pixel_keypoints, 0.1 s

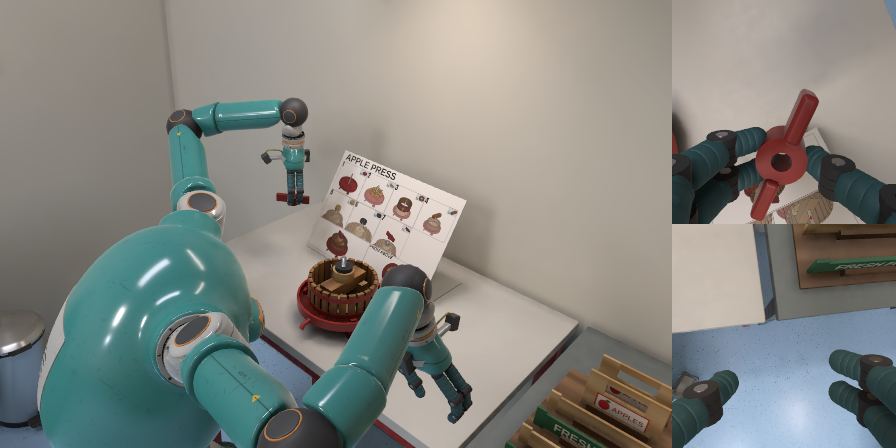R 167 289 939, 28 83 48, 65 20 -73, 59, tips 0 -39 145, 12 37 146, -12 38 146. L -115 -74 1533, -4 87 49, -20 -49 85, 21, tips 0 19 144, 12 -19 146, -12 -18 146. Base. Camera 882, 4 -87 -49

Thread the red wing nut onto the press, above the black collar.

R585681500580744502620777498t500500500i500500500m500501500 L464401463462462460465468468t500482492i500516494m500513495 B500500500
